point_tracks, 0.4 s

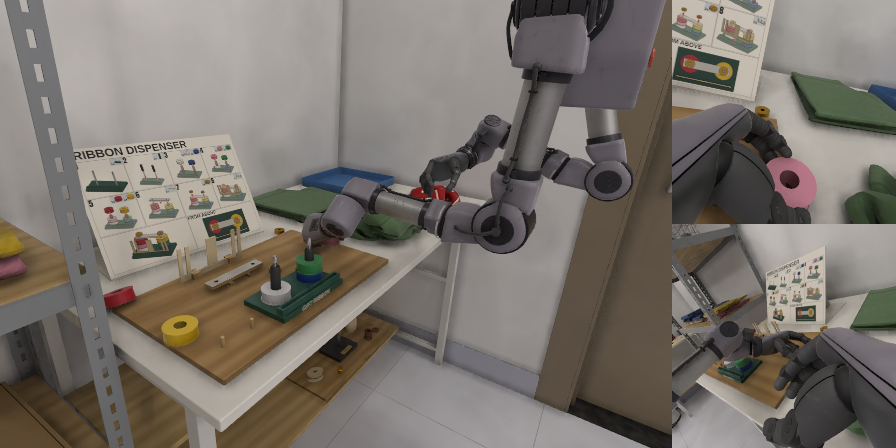R 271 -98 1024, -24 76 -61, -97 -12 23, 29, tips 15 25 125, 22 69 126, 5 69 125, -13 70 122, -33 70 109. L -19 29 1064, 29 39 87, 91 18 -38, 53, tips 15 -12 124, 23 -80 126, 5 -80 125, -11 -40 65, -27 -38 58. Base. Camera 437, 3 -94 -35
0: (442.5, 155.1, 1.098)
1: (449.1, 186.2, 1.019)
2: (429.5, 184.3, 1.030)
3: (0.015, 0.025, 0.125)
4: (0.022, 0.069, 0.126)
5: (0.005, 0.069, 0.125)
6: (-0.013, 0.070, 0.122)
7: (-0.033, 0.070, 0.109)
10: (312.6, 215.8, 0.959)
11: (340.3, 236.2, 1.050)
12: (315.9, 231.2, 1.078)
13: (0.015, -0.012, 0.124)
14: (0.023, -0.080, 0.126)
15: (0.005, -0.080, 0.125)
16: (-0.011, -0.040, 0.065)
17: (-0.027, -0.038, 0.058)
base: (0.000, 0.000, 0.000)

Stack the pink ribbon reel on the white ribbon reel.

0: (442.5, 155.2, 1.098)
1: (449.1, 186.2, 1.019)
2: (429.6, 184.3, 1.030)
5: (0.005, 0.068, 0.125)
7: (-0.033, 0.071, 0.109)
10: (312.5, 208.7, 0.950)
11: (337.5, 229.3, 1.045)
12: (318.1, 225.5, 1.066)
13: (0.016, -0.026, 0.122)
14: (0.022, -0.072, 0.125)
15: (0.005, -0.073, 0.124)
16: (-0.011, -0.040, 0.060)
17: (-0.027, -0.038, 0.055)
